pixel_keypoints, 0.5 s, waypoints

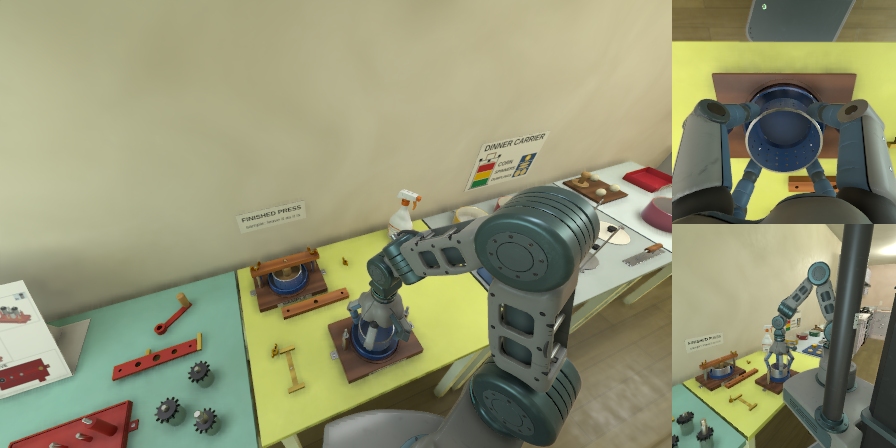R 110 280 743, 0 74 68, -91 -27 30, 90, tips 0 -54 157, 54 0 157, 0 55 157, -55 0 157. Base. Camera 1521, 0 -74 -68

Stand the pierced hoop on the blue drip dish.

R543620513556664515522645508t500514498i478500495m499477496r523500495 B500500500
